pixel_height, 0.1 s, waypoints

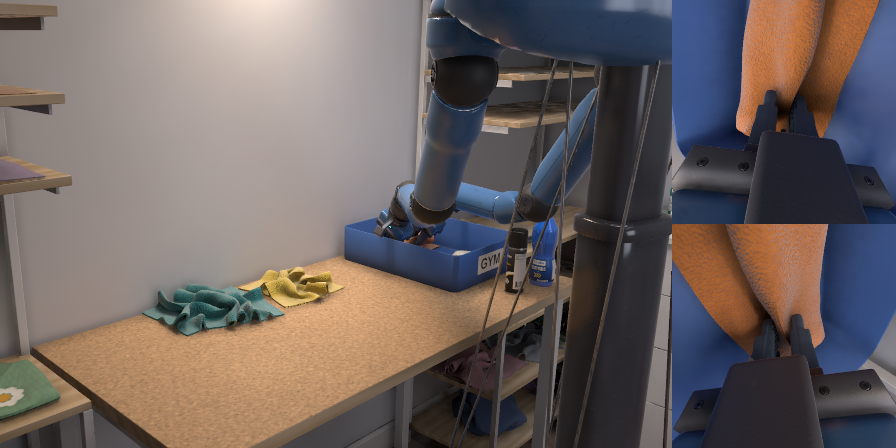R 251 575 2005, -25 78 58, -57 -60 56, 18. L 148 573 1902, -23 82 52, 59 55 -59, 19. Base. Camera 615, 0 26 97, 100 -1 0

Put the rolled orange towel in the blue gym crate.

R416238040499500499508 L384246043499500499507 B500500500
